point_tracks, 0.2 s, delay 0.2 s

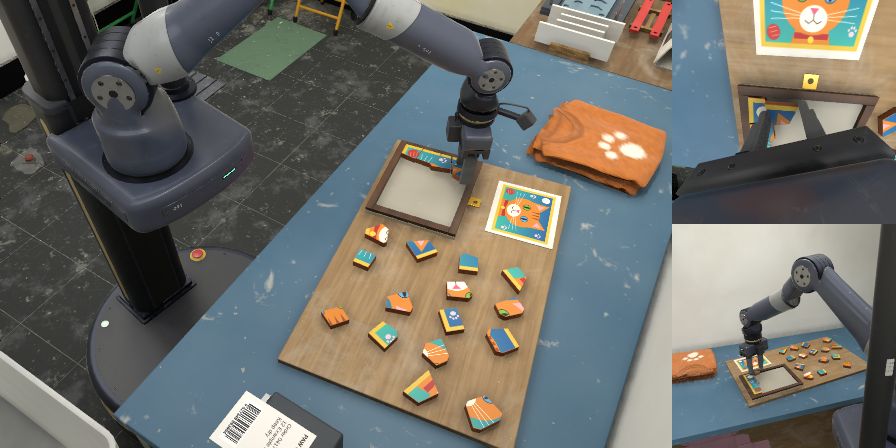R 242 -104 1080, 0 66 75, -3 75 -66, 42. Base. Camera 798, 0 -66 -75
0: (474.2, 117.5, 0.990)
1: (460.7, 157.0, 1.101)
2: (464.6, 179.6, 1.060)
base: (0.000, 0.000, 0.000)

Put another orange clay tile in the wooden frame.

0: (474.0, 118.8, 0.992)
1: (460.6, 158.6, 1.102)
2: (464.3, 180.1, 1.063)
